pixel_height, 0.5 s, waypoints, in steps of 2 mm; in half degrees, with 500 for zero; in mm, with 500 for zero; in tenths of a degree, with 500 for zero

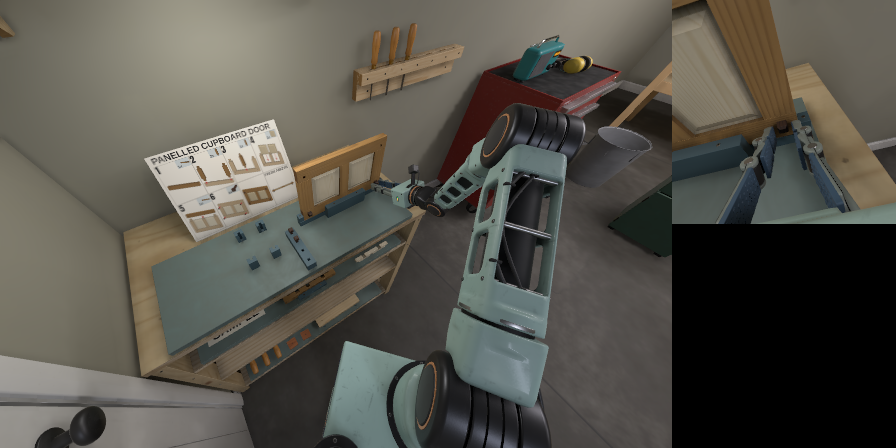R 167 629 682, -49 45 74, 83 0 55, 26. Base. Camera 1524, 0 79 62, 100 0 0

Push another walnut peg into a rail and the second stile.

R376193453492493464503 B500500500
